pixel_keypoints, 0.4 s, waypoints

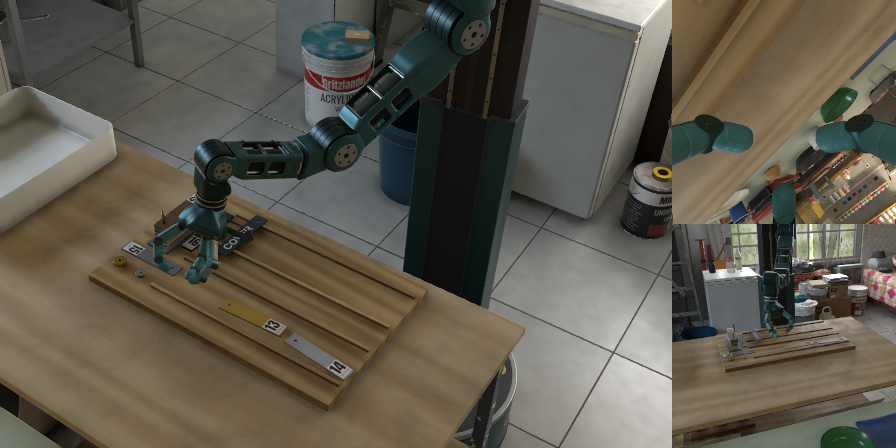R -299 104 1745, -38 92 -4, -19 -12 -97, 51, tips 0 -34 139, 30 17 139, -29 17 138. Base. Camera 1326, 3 -77 -64

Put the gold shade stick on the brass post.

R385520490375607496385617498t500500500i500500500m500500500 B500500500
